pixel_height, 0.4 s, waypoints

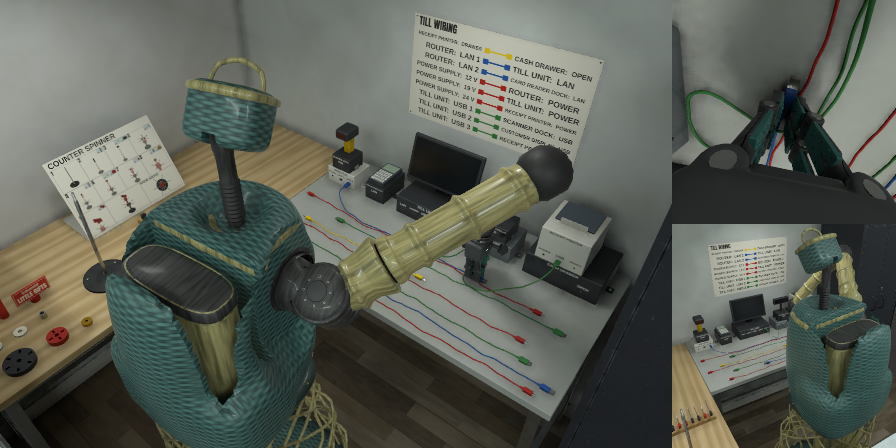R 408 1292 1254, 1 100 -1, -65 0 -76, 13. Base. Camera 1314, -2 65 76, 100 3 0

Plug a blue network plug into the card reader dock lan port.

R474264056500500499494 B500500500
